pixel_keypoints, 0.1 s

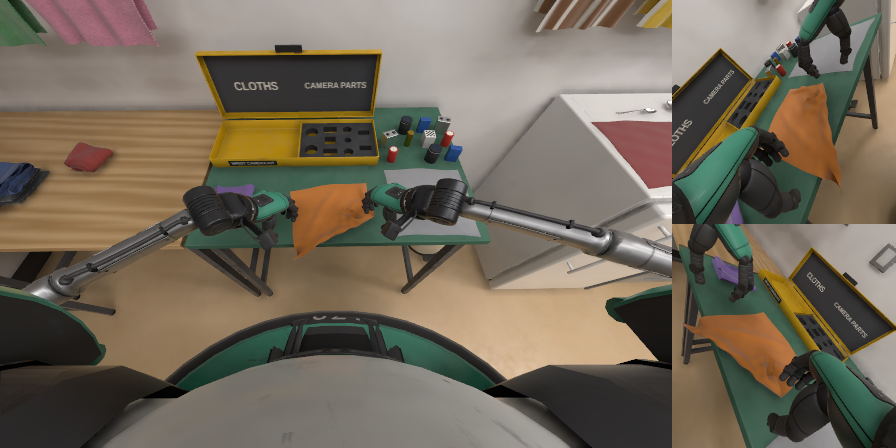R 105 -17 583, -4 46 89, -58 -74 35, 48, tips 15 16 124, 21 78 125, 4 78 126, -12 79 122, -28 81 110. L -133 5 567, 1 49 87, -55 73 -40, 48, tips 15 -16 124, 21 -78 126, 4 -78 126, -13 -78 121, -28 -80 109. Base. Head 0 57. Camera 567, 0 -50 -87

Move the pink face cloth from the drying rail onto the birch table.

R549436515548492512529467510t500500500i500500500m500499500r499500500l500500500 L435450515436507511457478513t500500500i500500500m500500500r500500500l500500500 B500500500 E501500
